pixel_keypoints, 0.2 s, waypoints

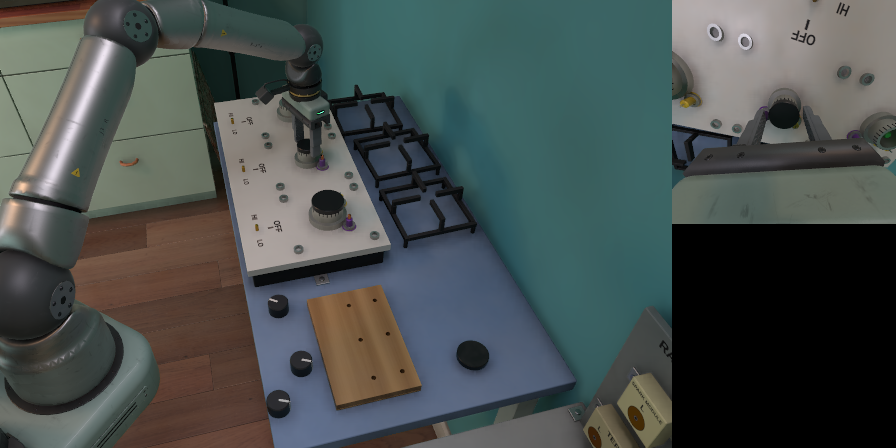R -61 -171 1257, 0 72 69, -57 -57 60, 53. Base. Camera 854, 0 -72 -69

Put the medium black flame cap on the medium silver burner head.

R468298492 B500500500
